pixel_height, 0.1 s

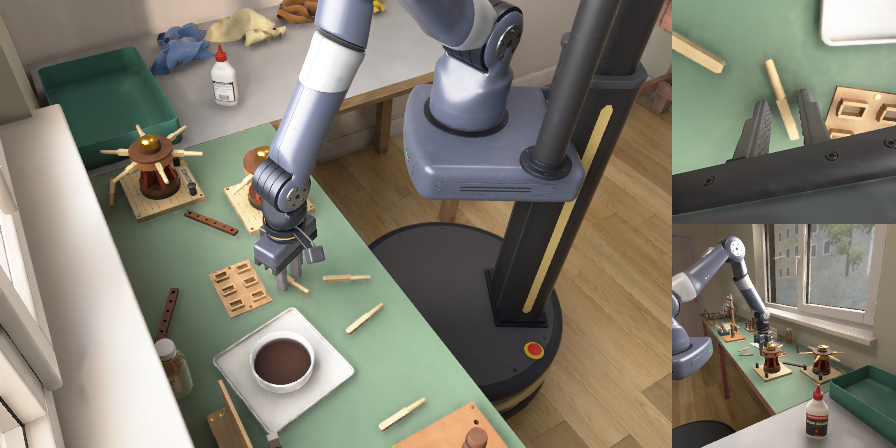R -78 820 665, 0 100 0, -59 0 -81, 27. Base. Camera 833, 0 72 70, 100 -1 0

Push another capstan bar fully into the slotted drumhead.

R288276013500500500475 B500500500
